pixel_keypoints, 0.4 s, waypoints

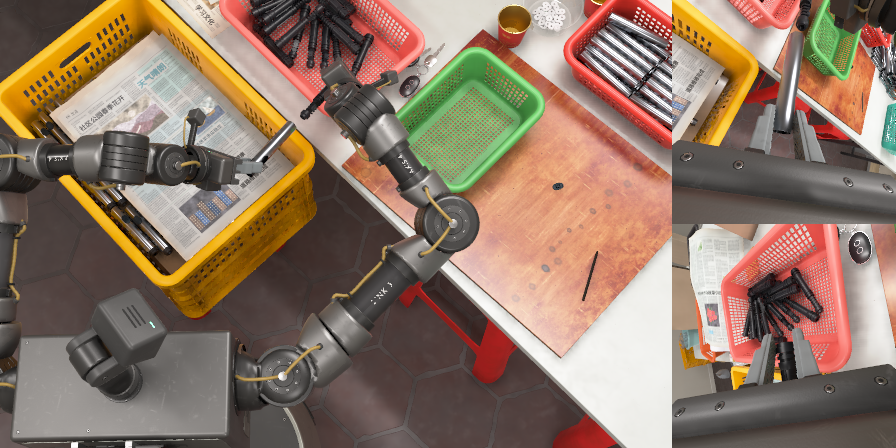R 18 -299 1888, -4 -45 89, 60 70 39, 21. L -161 -110 1780, 66 -4 75, 73 27 -63, 22. Camera 1867, -4 -34 -94

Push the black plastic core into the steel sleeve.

R504307499498270501504282497 L365410500417413504410409496
